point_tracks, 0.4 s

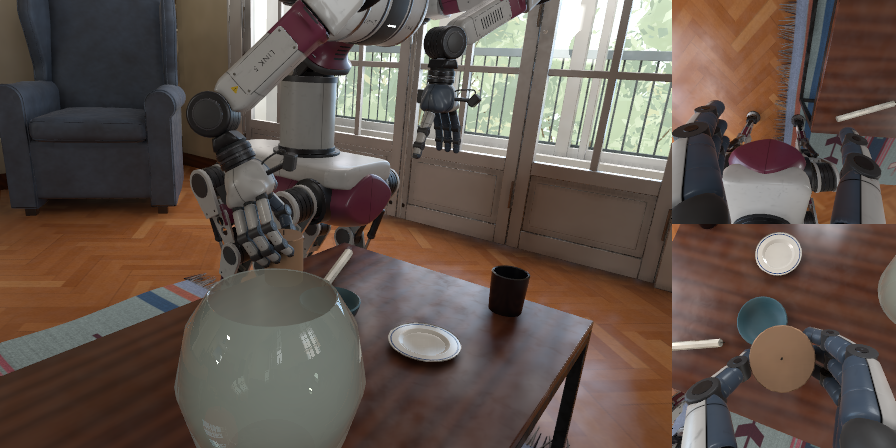R -88 35 814, 44 89 14, -28 29 -92, 58, tips 0 -40 145, 23 30 146, 0 36 147, -23 32 147. L 229 -177 1165, -5 95 30, -63 21 -75, 126, tips 0 76 145, 23 -74 147, 0 -74 147, -23 -74 147. Camera 424, 5 -95 -31
0: (247.1, 178.8, 0.797)
1: (289.9, 237.1, 0.850)
2: (271.9, 252.6, 0.778)
3: (0.000, -0.040, 0.145)
4: (0.023, 0.030, 0.146)
5: (0.000, 0.036, 0.147)
6: (-0.023, 0.032, 0.147)
10: (438.2, 94.8, 1.128)
11: (417.1, 150.6, 1.110)
12: (446.9, 144.6, 1.220)
13: (0.000, 0.076, 0.145)
14: (0.023, -0.074, 0.147)
15: (0.000, -0.074, 0.147)
16: (-0.023, -0.074, 0.147)

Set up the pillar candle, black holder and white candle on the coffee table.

0: (259.6, 183.2, 0.805)
1: (299.8, 242.0, 0.851)
2: (286.3, 254.7, 0.793)
3: (0.000, -0.027, 0.143)
4: (0.023, 0.024, 0.145)
5: (0.000, 0.028, 0.146)
6: (-0.023, 0.025, 0.146)
10: (438.2, 94.8, 1.128)
11: (417.0, 150.6, 1.110)
12: (446.8, 144.6, 1.220)
